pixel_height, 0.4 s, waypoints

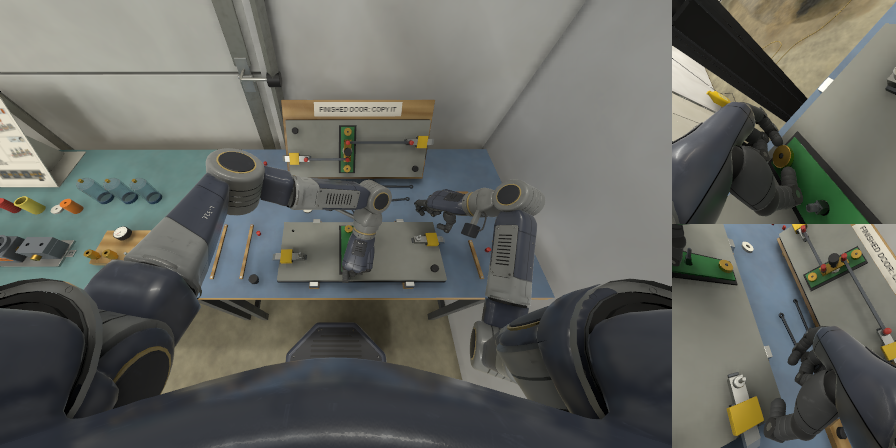R 276 582 341, 0 100 0, -70 0 71, 27, tips 16 18 107, 16 76 107, 7 44 74, -10 40 66, -21 39 59. L 41 646 223, 0 100 0, 27 0 96, 17, tips 18 -25 107, 17 -69 108, 6 -45 63, -10 -42 56, -22 -41 51. Base. Head 0 60. Camera 691, 0 87 50, 100 0 0

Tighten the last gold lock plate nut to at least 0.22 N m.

R429220109500500500499t499500499i500500500m500500500r500500500l500500500 L349266044500396499501t499502500i499498500m500502509r500501507l501503505 B500500500 E500499
